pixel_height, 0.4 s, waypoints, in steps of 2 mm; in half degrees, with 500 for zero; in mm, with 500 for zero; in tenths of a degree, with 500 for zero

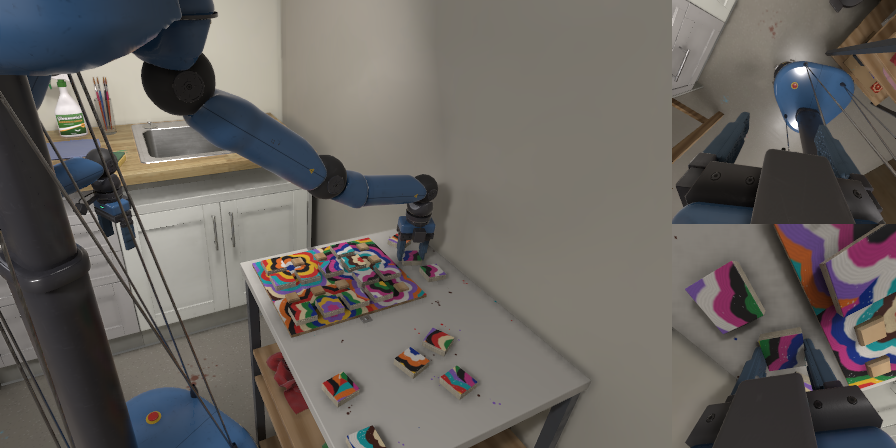R 250 703 1073, -1 100 8, -99 0 -10, 54. L -573 666 1044, 0 100 0, 83 0 -56, 94. Base. Camera 1571, 2 49 87, 100 -5 0

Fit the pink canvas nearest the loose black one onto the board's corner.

R410254434500500500489 L118237453 B500500500
